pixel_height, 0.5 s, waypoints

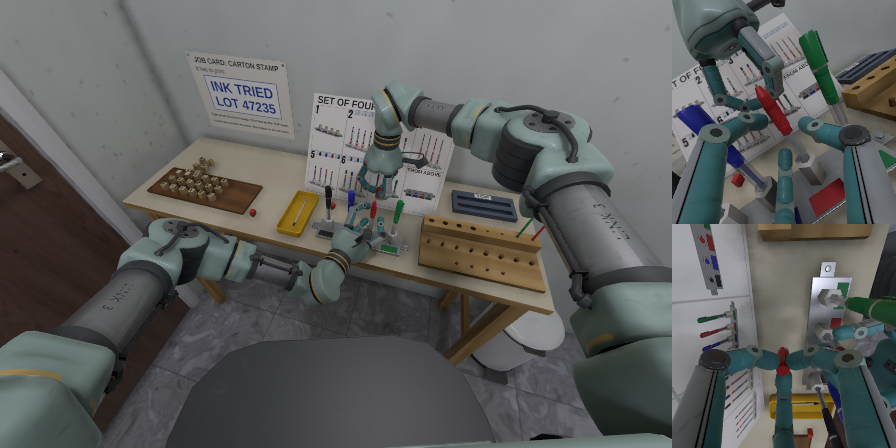R 115 482 537, 0 100 -1, -73 -1 -68, 10, tips 0 -14 132, 11 6 132, -11 7 132. L 89 509 473, 53 0 85, 85 0 -53, 42, tips 0 27 146, 27 -13 147, -27 -13 146. Base. Camera 593, 0 75 66, 100 0 0

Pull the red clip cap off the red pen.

R374214021501500500490t500507496i490496493m508491493 L361228083500500500496t500500500i497500500m503500500 B500500500
